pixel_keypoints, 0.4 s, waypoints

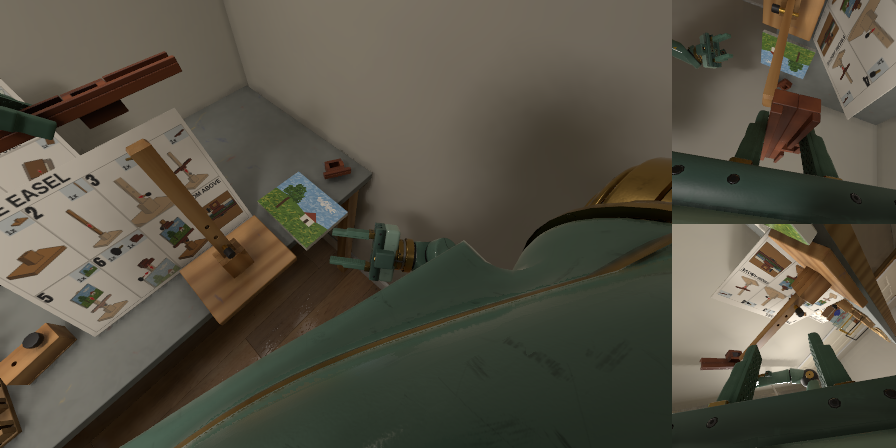R 2 47 552, -99 -12 6, -10 95 30, 52. L -340 -117 301, 53 9 84, -70 -52 49, 34. Base. Head -30 60. Camera 1418, 0 -50 -87

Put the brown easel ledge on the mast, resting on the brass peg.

R562536641515509629512534666 L076246501200340474202349529 B500500500
